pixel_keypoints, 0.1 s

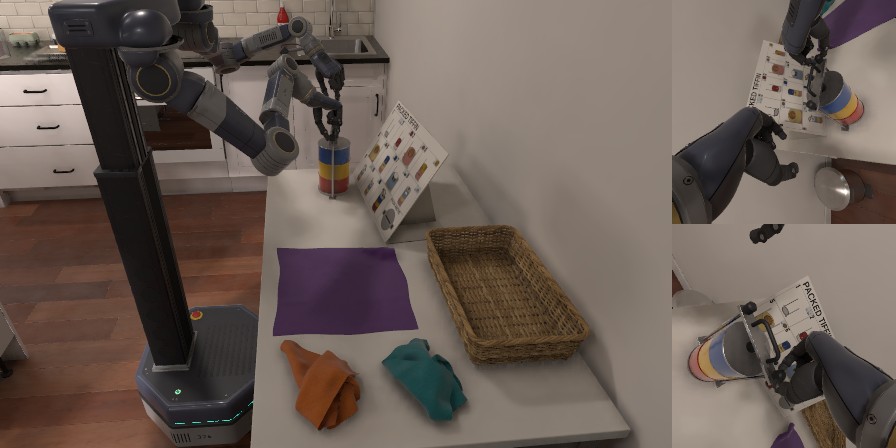R -11 -268 1388, 20 92 33, 88 -32 36, 6, tips 15 31 124, 16 59 126, 7 45 62, -10 43 56, -22 42 51. L -15 -430 1551, 19 77 62, -64 -38 67, 26, tips 15 -18 124, 15 -75 126, 6 -43 74, -10 -40 66, -21 -39 59. Base. Camera 1604, 0 -83 -55

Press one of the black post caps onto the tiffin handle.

R487306501493368502498366499t501513496i502485495m500500500r500500500l500500500 L487256500491306498498310502t500500500i500500500m500500500r500500499l499500499 B500500500
